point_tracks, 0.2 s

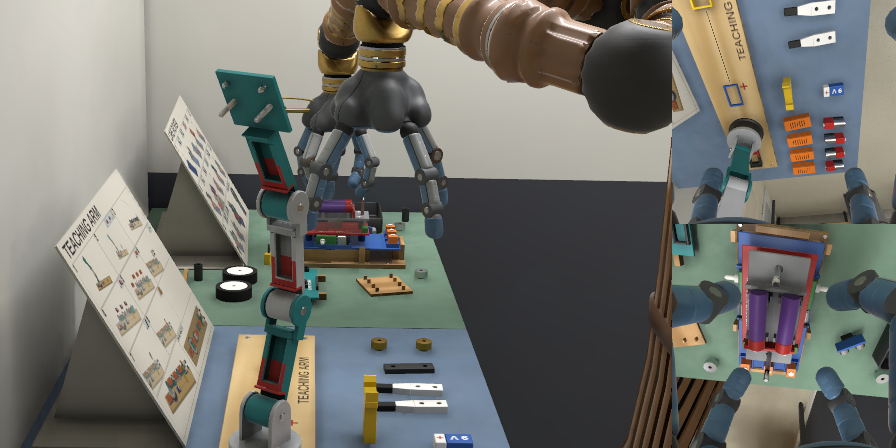R -2 -77 2174, -3 97 25, 60 -18 78, 100, tips 0 -60 179, 59 0 179, 0 59 179, -61 0 179. L 54 -23 1463, -2 96 27, 79 -15 59, 195, tips 0 110 179, 110 0 179, 0 -110 179, -110 0 179. Base. Camera 652, 2 -96 -27
0: (335.5, 121.8, 2.145)
1: (315.0, 188.0, 2.128)
2: (352.0, 178.4, 2.221)
3: (0.000, -0.060, 0.179)
4: (0.059, 0.000, 0.179)
5: (0.000, 0.059, 0.179)
6: (-0.061, 0.000, 0.179)
10: (379.2, 114.4, 1.431)
11: (437.1, 194.5, 1.527)
12: (309.4, 216.9, 1.400)
13: (0.000, 0.110, 0.179)
14: (0.110, 0.000, 0.179)
15: (0.000, -0.110, 0.179)
16: (-0.110, 0.000, 0.179)
base: (0.000, 0.000, 0.000)

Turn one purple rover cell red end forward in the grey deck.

0: (335.6, 121.8, 2.141)
1: (319.2, 188.2, 2.124)
2: (348.6, 178.3, 2.217)
3: (0.000, -0.055, 0.179)
4: (0.054, 0.000, 0.179)
5: (0.000, 0.054, 0.179)
6: (-0.056, 0.000, 0.179)
10: (379.2, 114.4, 1.431)
11: (437.0, 194.5, 1.527)
12: (309.4, 216.9, 1.400)
